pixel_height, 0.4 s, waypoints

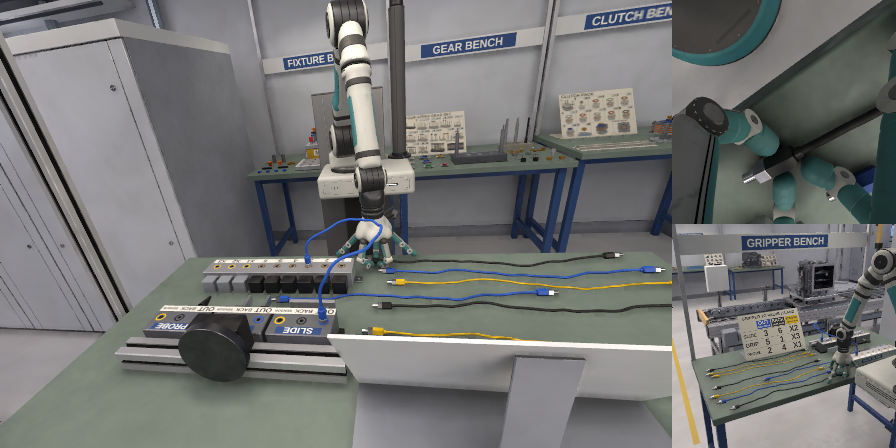R 64 473 756, 0 100 0, -15 0 -99, 25, tips 0 -20 133, 109 -35 133, 12 17 133, -12 17 133, -111 -37 130. Base. Camera 473, -4 41 91, 99 11 0

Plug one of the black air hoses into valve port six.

R375262000500500500476t500508500i504499496m495493500r505493500l498499498 B500500500
